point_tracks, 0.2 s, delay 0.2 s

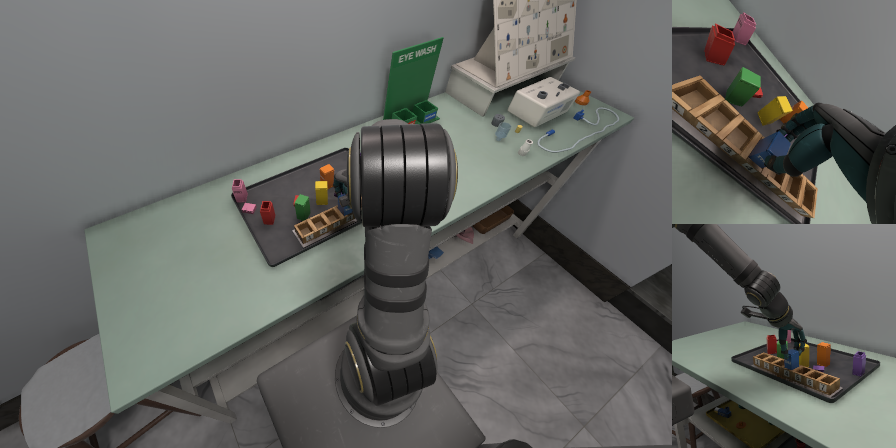R 23 -64 783, 2 59 80, -52 -68 52, 28, tips 13 18 104, 17 58 105, 3 58 105. Base. Camera 667, 0 -60 -80
0: (344.2, 162.4, 0.687)
1: (349.1, 203.9, 0.771)
2: (339.2, 192.0, 0.796)
3: (0.013, 0.018, 0.104)
4: (0.017, 0.058, 0.105)
5: (0.003, 0.058, 0.105)
base: (0.000, 0.000, 0.000)

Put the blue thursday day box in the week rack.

0: (344.1, 163.0, 0.689)
1: (349.3, 204.6, 0.772)
2: (338.9, 192.1, 0.798)
3: (0.013, 0.017, 0.104)
4: (0.017, 0.059, 0.105)
5: (0.003, 0.059, 0.105)
